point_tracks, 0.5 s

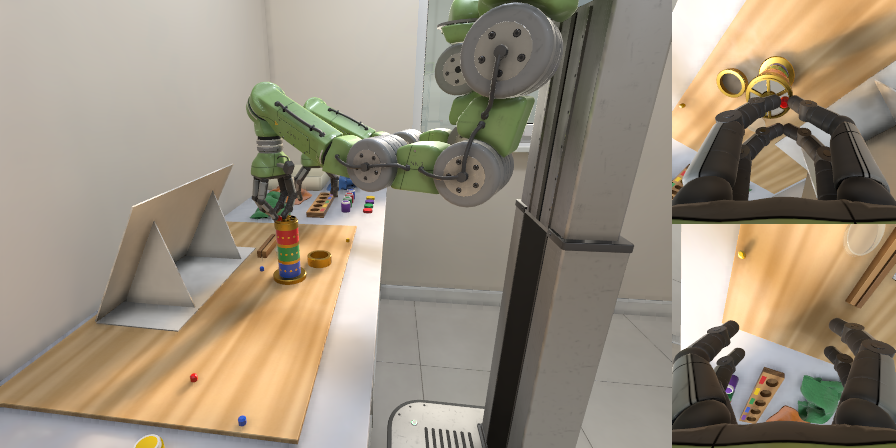R -63 -99 1184, 2 94 34, -96 11 -26, 100, tips 19 -58 146, 18 59 147, -18 58 147, -18 -58 147. L -148 -29 887, 2 94 34, -80 22 -56, 6, tips 19 11 147, 18 -11 147, -18 -6 145, -18 6 145. Base. Camera 1260, -2 -94 -34
0: (314.5, 156.1, 1.143)
1: (333.4, 191.1, 1.200)
2: (297.8, 194.5, 1.168)
3: (0.019, -0.058, 0.146)
4: (0.018, 0.059, 0.147)
5: (-0.018, 0.058, 0.147)
6: (-0.018, -0.058, 0.147)
10: (270.5, 162.7, 0.846)
11: (269.8, 212.5, 0.880)
12: (279.5, 210.3, 0.895)
13: (0.019, 0.011, 0.147)
14: (0.018, -0.011, 0.147)
15: (-0.018, -0.006, 0.145)
16: (-0.018, 0.006, 0.145)
base: (0.000, 0.000, 0.000)

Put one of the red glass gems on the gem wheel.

0: (314.4, 156.1, 1.143)
1: (333.4, 191.1, 1.200)
2: (297.7, 194.5, 1.168)
3: (0.019, -0.059, 0.147)
4: (0.018, 0.058, 0.147)
5: (-0.018, 0.058, 0.146)
6: (-0.018, -0.058, 0.146)
10: (270.2, 162.6, 0.846)
11: (268.4, 212.7, 0.878)
12: (280.2, 210.0, 0.896)
13: (0.019, 0.014, 0.147)
14: (0.018, -0.013, 0.148)
15: (-0.018, -0.009, 0.146)
16: (-0.018, 0.008, 0.146)
